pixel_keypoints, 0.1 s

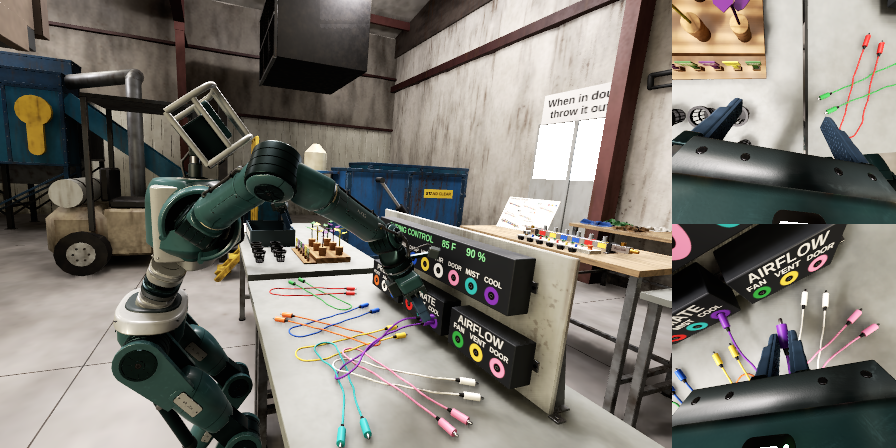R 206 212 766, 47 86 21, 11 18 -98, 13. L -212 0 1465, 32 93 19, 10 17 -98, 110. Base. Camera 469, 5 -99 -16

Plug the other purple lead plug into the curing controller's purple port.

R579547432598610436603615452 L443461500 B500500500
